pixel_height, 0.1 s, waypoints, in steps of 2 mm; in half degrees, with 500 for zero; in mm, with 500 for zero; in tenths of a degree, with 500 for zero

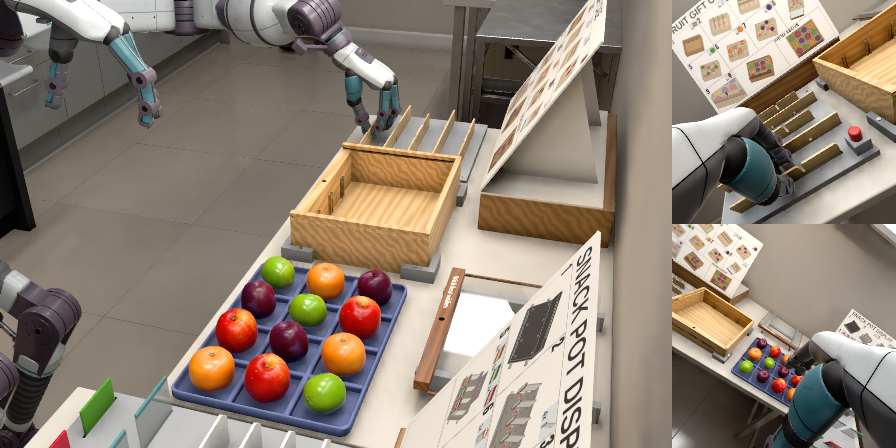R -306 358 933, 0 100 0, 95 0 -31, 119, tips 21 -14 152, 30 130 154, 6 130 155. L 68 618 1458, 5 100 -2, -95 6 31, 1, tips 21 -47 154, 34 -68 155, 9 -68 155. Base. Camera 1459, -1 50 86, 100 1 0

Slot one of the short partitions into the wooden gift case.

R101101550 L372125421500500501499t502474489i497510495m498513494 B501500500
